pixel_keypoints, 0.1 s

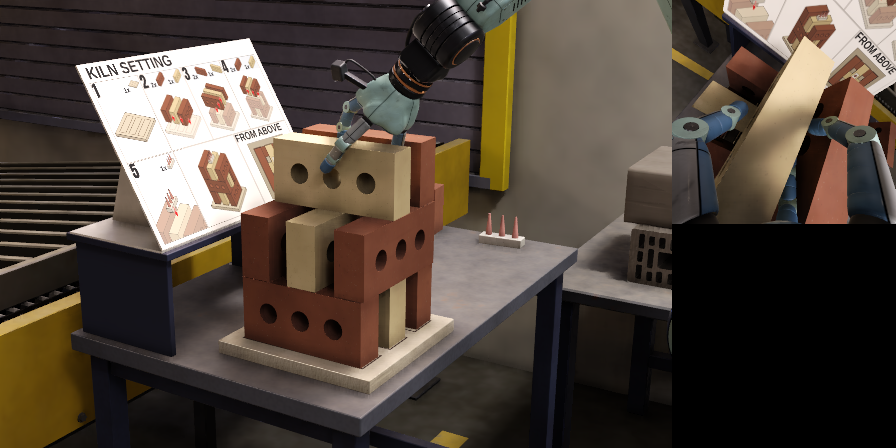R 15 -103 1497, -55 63 55, 47 -30 83, 66, tips 0 -53 147, 22 26 143, -26 23 144. Base. Camera 633, 0 -96 -29

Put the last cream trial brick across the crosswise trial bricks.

R556294494490391489529365503t500499500i522501503m479507502 B500500500
